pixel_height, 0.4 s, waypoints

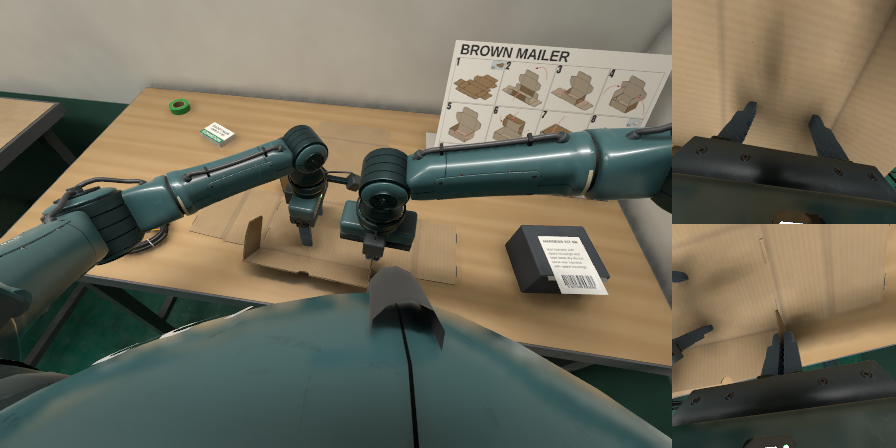R 68 484 289, 3 100 9, 97 -1 -23, 3. L -50 540 391, 0 100 0, -23 0 -97, 74. Base. Head 9 54. Camera 555, 0 81 59, 100 0 0

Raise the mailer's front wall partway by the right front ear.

R374238048491501503501 L311230000498501501501 B500500500
